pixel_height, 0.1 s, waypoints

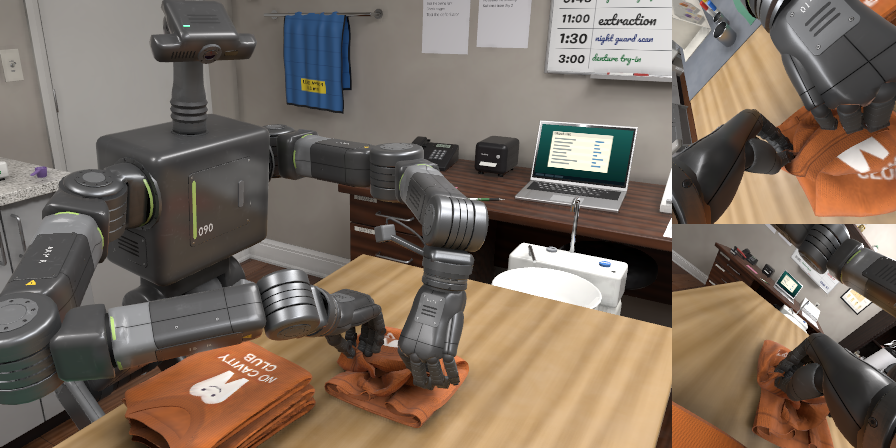R 17 493 812, 20 94 28, 54 -34 77, 0, tips 14 38 124, 21 53 127, 3 52 127, -13 47 122, -28 48 109. L 121 493 735, 19 94 28, 53 -34 77, 0, tips 16 -41 124, 22 -52 126, 5 -50 125, -13 -47 122, -28 -49 110. Base. Camera 543, -1 34 94, 100 2 0

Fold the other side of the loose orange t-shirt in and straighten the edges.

R340313086492508497500t505536481i498477489m502487493r500500500l500500500 L399338094492508496500t504464480i497523489m500510495l500499500 B500501500
